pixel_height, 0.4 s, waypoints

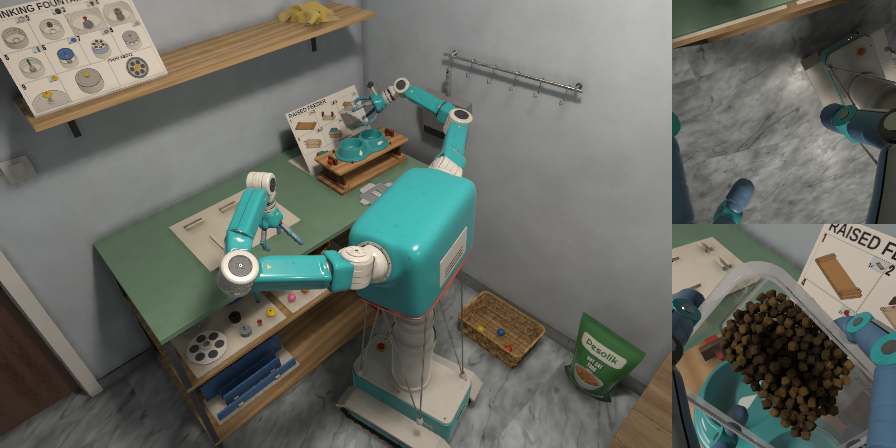R 33 892 1817, -88 46 -5, 29 63 72, 126, tips 0 -71 122, 47 0 123, 0 74 121, -47 0 123. L -264 930 1066, 1 100 1, 33 -1 94, 66, tips 0 40 120, 95 0 110, 0 -40 120, -95 0 110. Base. Camera 1167, -5 64 77, 100 7 0

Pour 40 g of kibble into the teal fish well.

R358113276500500500490t500536503i456503486m500451504r544503485 L273239238500500500499t500499500i501500498m500500501r498500498
